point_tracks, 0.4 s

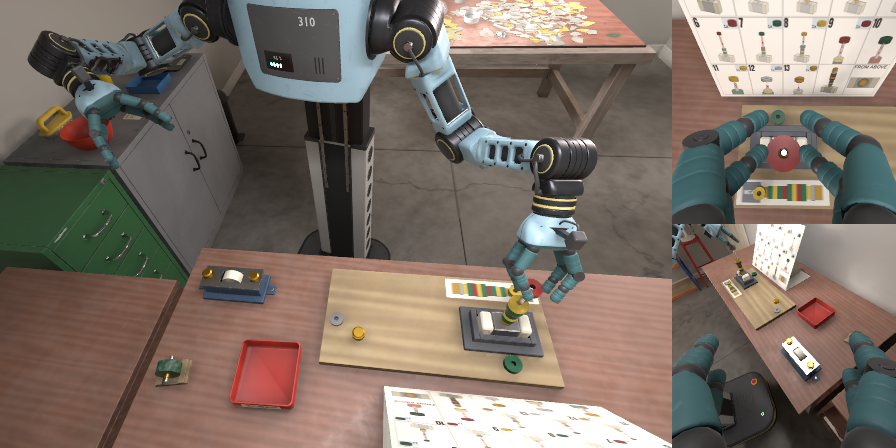R -392 -168 682, 70 71 7, -65 67 -36, 112, tips 19 -66 131, 19 66 131, -19 66 131, -19 -66 131. L 348 112 591, -2 97 26, -99 -5 12, 27, tips 19 22 131, 19 -21 131, -19 -23 131, -19 23 131. Base. Camera 775, -6 -64 -76
0: (92.8, 94.0, 0.673)
1: (165.3, 119.9, 0.706)
2: (108.7, 158.6, 0.659)
3: (0.019, -0.066, 0.131)
4: (0.019, 0.066, 0.131)
5: (-0.019, 0.066, 0.131)
6: (-0.019, -0.066, 0.131)
10: (549.3, 220.6, 0.560)
11: (522.2, 286.9, 0.594)
12: (551.1, 288.9, 0.589)
13: (0.019, 0.022, 0.131)
14: (0.019, -0.021, 0.131)
15: (-0.019, -0.023, 0.131)
16: (-0.019, 0.023, 0.131)
base: (0.000, 0.000, 0.000)

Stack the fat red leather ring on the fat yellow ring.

0: (92.8, 94.1, 0.673)
1: (165.3, 120.1, 0.706)
2: (108.7, 158.7, 0.659)
10: (542.2, 231.2, 0.582)
11: (516.4, 294.6, 0.616)
12: (544.4, 296.6, 0.610)
15: (-0.019, -0.012, 0.128)
16: (-0.019, 0.012, 0.128)
